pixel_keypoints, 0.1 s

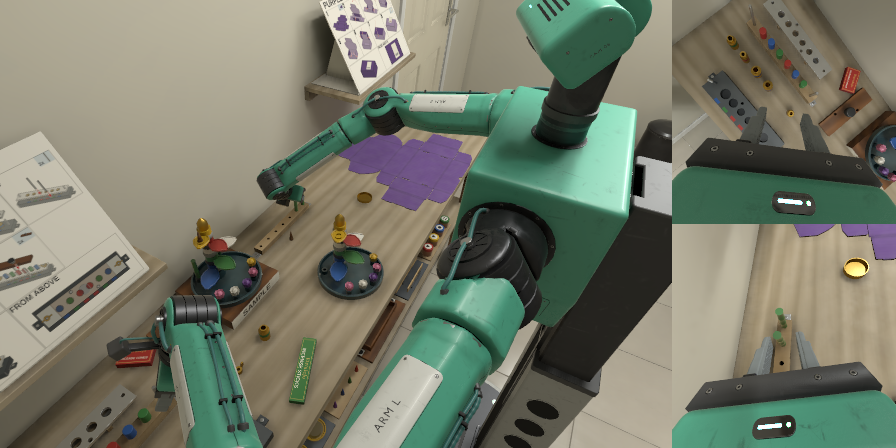R -135 -92 1395, 22 11 97, 95 22 -24, 35. L -306 293 748, -42 72 55, -19 -67 72, 51. Base. Camera 975, 0 -74 -67

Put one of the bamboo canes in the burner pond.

R447450503450456503466460505 B500500500
